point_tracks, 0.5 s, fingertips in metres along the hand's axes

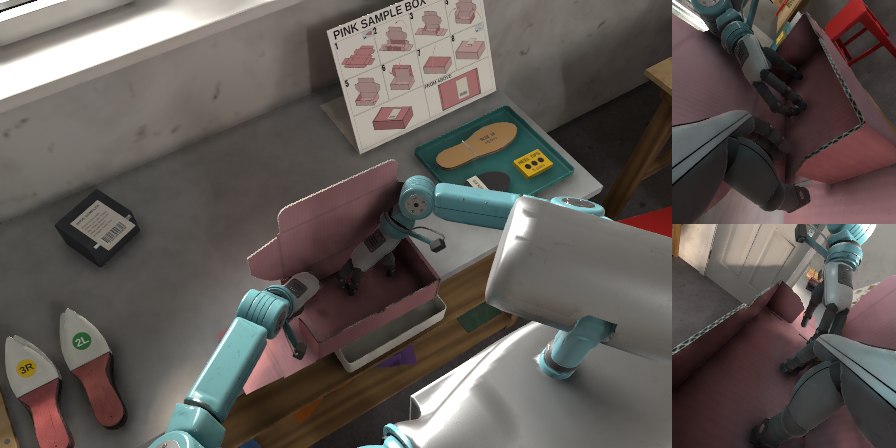R 69 117 1295, 2 62 79, -91 34 -25, 79, tips 16 -1 125, 21 91 128, 4 95 125. L -73 159 1249, -12 39 91, -58 72 -38, 49, tips 15 -14 125, 22 -79 125, 4 -78 125. Base. Camera 1931, 0 -57 -82
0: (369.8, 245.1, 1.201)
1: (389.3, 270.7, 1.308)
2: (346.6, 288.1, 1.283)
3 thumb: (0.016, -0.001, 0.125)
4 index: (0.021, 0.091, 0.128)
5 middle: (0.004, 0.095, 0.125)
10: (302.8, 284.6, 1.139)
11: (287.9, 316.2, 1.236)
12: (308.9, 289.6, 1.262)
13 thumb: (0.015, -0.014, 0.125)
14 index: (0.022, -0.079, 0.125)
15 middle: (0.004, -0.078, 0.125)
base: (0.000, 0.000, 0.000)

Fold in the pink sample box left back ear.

0: (370.5, 247.6, 1.209)
1: (386.6, 274.6, 1.313)
2: (350.5, 289.2, 1.292)
3 thumb: (0.016, 0.010, 0.126)
4 index: (0.021, 0.094, 0.127)
5 middle: (0.004, 0.093, 0.126)
10: (270.7, 302.5, 1.112)
11: (268.7, 341.3, 1.202)
12: (287.2, 310.6, 1.232)
13 thumb: (0.016, -0.013, 0.125)
14 index: (0.021, -0.079, 0.126)
15 middle: (0.004, -0.081, 0.125)
